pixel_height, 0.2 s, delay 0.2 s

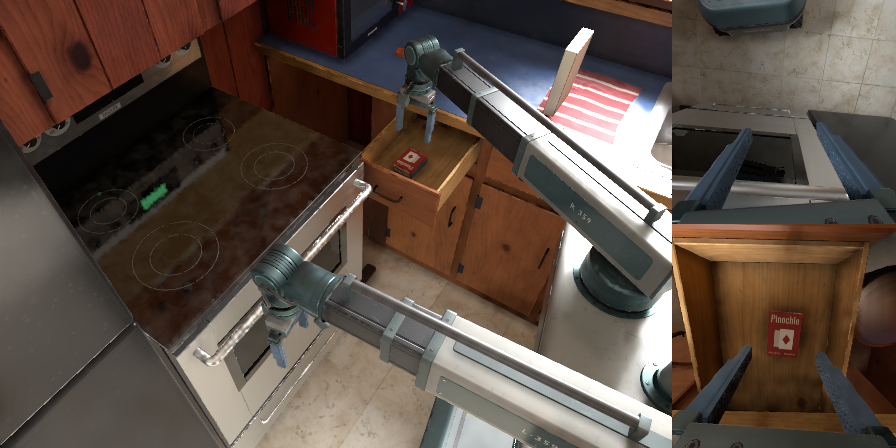R 182 883 1069, 0 100 0, -78 0 63, 79. L -110 882 453, 0 100 0, -41 0 -91, 80. Camera 1012, -2 76 65, 100 3 0

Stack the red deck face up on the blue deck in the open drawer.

done
